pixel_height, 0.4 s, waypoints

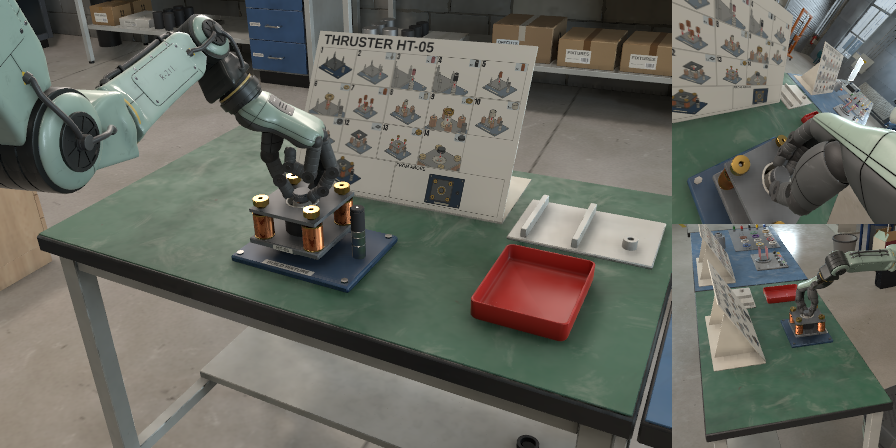R -80 454 970, 0 100 1, 100 0 -5, 20, tips 20 37 148, 31 75 150, 8 77 150, -13 52 68. Base. Camera 565, -2 47 88, 100 5 0

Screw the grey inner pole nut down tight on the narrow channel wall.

R300187111499575501485t502514496i498491498m500491497r500500500 B500500500
